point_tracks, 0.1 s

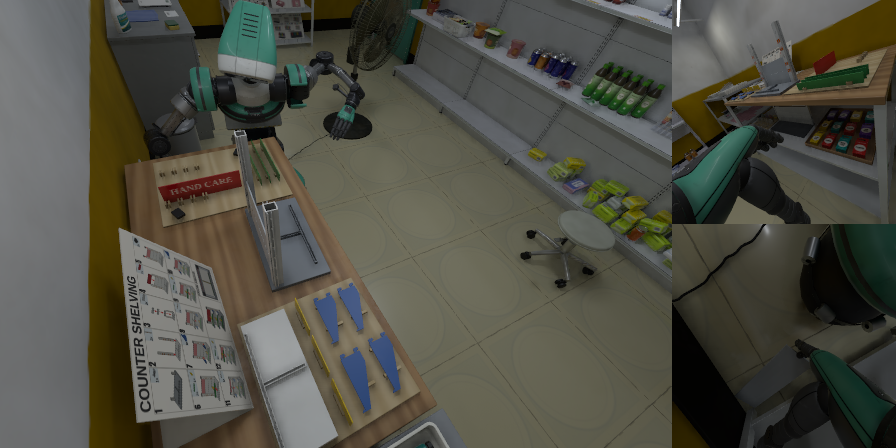R -794 -17 1757, -53 84 5, 35 16 92, 96, tips 16 -12 123, 26 143 98, 5 135 116, -18 145 98, -40 123 85. L -8 -436 1475, -43 75 51, 13 -50 85, 96, tips 15 12 123, 21 -106 124, 4 -106 125, -13 -107 122, -28 -104 102. Base. Camera 1582, 9 -66 -75
0: (206.0, 202.0, 1.751)
1: (187.1, 218.2, 1.704)
2: (202.8, 221.6, 1.811)
3: (0.016, -0.012, 0.123)
4: (0.026, 0.143, 0.098)
5: (0.005, 0.135, 0.116)
6: (-0.018, 0.145, 0.098)
7: (-0.040, 0.123, 0.085)
10: (344.5, 108.0, 1.414)
11: (335.0, 128.6, 1.524)
12: (331.6, 134.7, 1.425)
13: (0.015, 0.012, 0.123)
14: (0.021, -0.106, 0.124)
15: (0.004, -0.106, 0.125)
16: (-0.013, -0.107, 0.122)
17: (-0.028, -0.104, 0.102)
base: (0.000, 0.000, 0.000)

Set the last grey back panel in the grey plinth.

0: (204.2, 201.8, 1.741)
1: (184.8, 217.6, 1.691)
2: (200.4, 221.6, 1.798)
3: (0.015, -0.012, 0.123)
4: (0.026, 0.144, 0.096)
5: (0.006, 0.125, 0.122)
10: (344.5, 108.0, 1.414)
11: (334.9, 128.6, 1.524)
12: (331.6, 134.7, 1.425)
